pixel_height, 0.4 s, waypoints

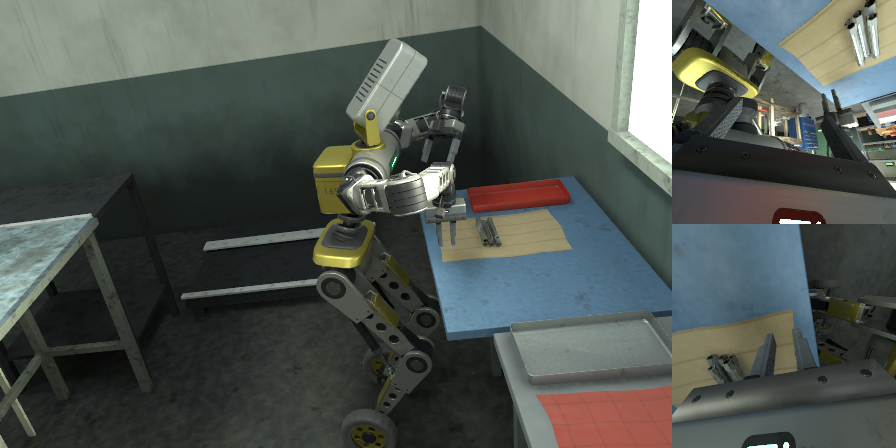R 193 839 1435, 0 100 0, -100 0 5, 24. L 218 695 1704, -40 77 -49, 57 -21 -80, 110. Base. Camera 897, -7 46 89, 99 15 0

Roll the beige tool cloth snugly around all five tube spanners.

R446240057 L434171164537467503500
